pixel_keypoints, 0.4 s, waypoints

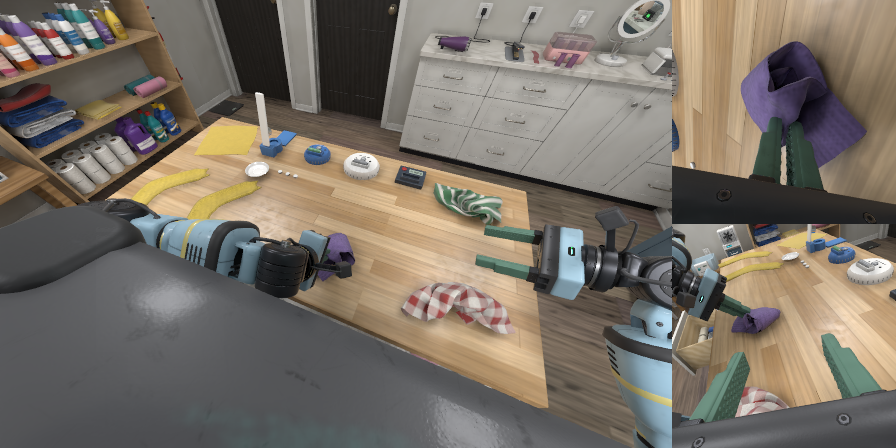R 280 40 436, -80 -18 58, 54 -65 53, 68. L -29 73 572, 28 1 96, -34 94 9, 7. Base. Head 22 52. Camera 1384, 0 -62 -79

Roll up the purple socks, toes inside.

R739558500 L466554493484554495489533494 B500500500
